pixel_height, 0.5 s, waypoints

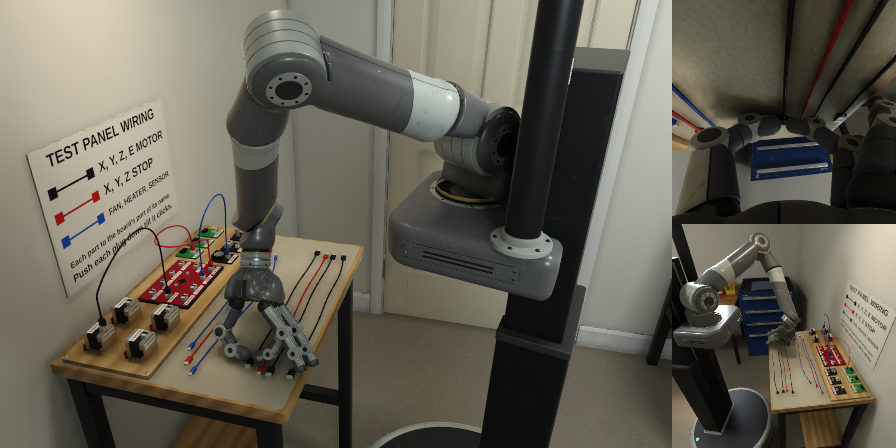R -168 685 783, -4 85 -52, 95 -12 -27, 5, tips 0 -16 158, 30 112 167, 0 12 160, -30 111 167. Base. Camera 694, 0 45 89, 100 1 0

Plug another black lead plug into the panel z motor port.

R250349033500500500495t500505497i500485508m500492496r500486508 B500500500
